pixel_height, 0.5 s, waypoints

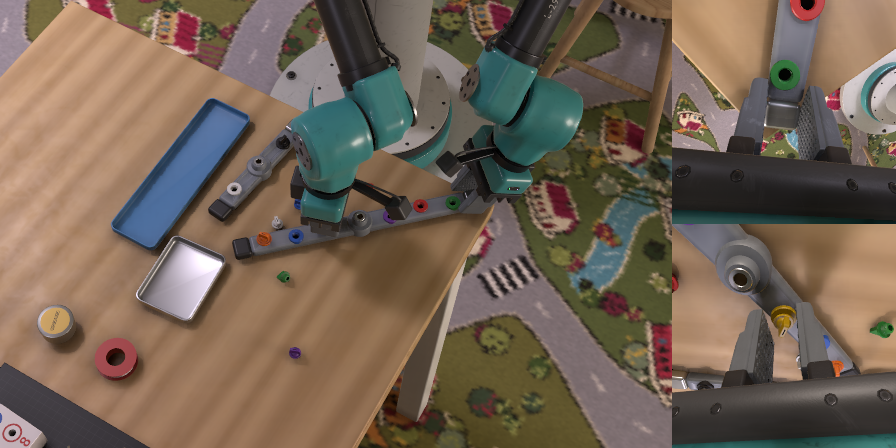R 16 1264 736, 0 100 -1, -22 0 -97, 22. L 218 1279 785, -39 92 -10, -25 0 97, 27. Camera 1301, 2 87 50, 100 -2 0

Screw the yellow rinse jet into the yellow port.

R326217037500380500500 L469194022500500500473
